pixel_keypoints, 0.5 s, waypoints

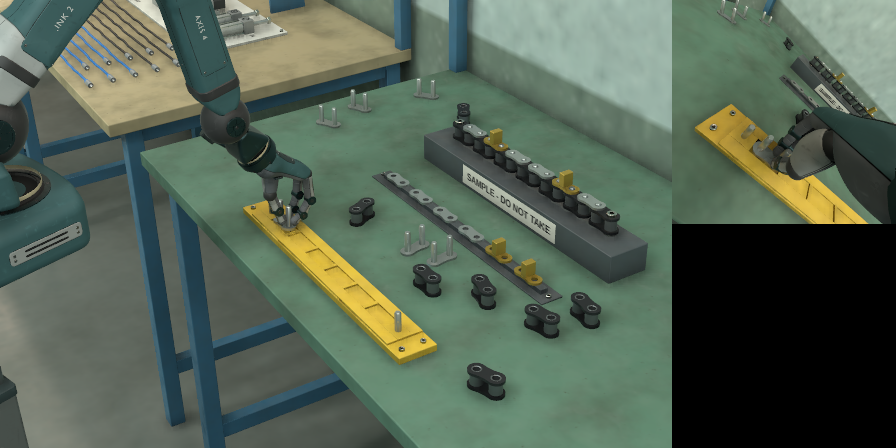R -82 -14 1858, -2 87 50, 86 -24 44, 2, tips 14 38 124, 21 54 125, 4 55 125. Base. Camera 950, -5 -86 -50

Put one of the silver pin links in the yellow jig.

R444396499447493502455488500t501505499i500497499m500498499 B500500500
